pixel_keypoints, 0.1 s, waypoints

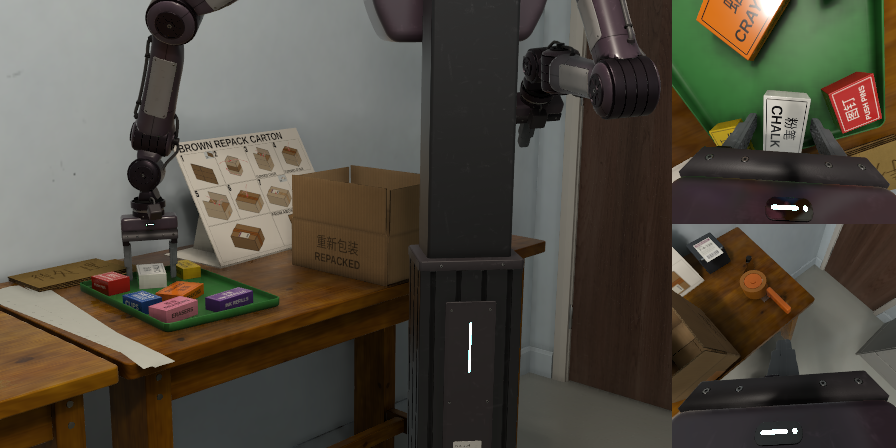R 399 -178 1951, -4 64 77, 99 -9 12, 0. L -380 100 1890, 0 98 21, -97 6 -25, 77. Base. Camera 520, 0 -98 -21

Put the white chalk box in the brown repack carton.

R697311500 L313485500 B500500500
